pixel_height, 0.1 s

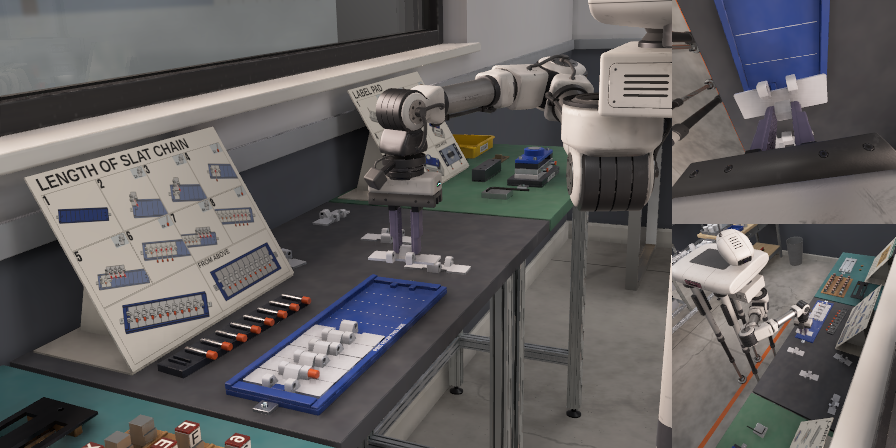R 96 399 1242, 1 100 1, -92 0 40, 20. Base. Camera 477, -1 28 96, 100 5 0

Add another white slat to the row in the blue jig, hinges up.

R388256079499504501488 B500500500
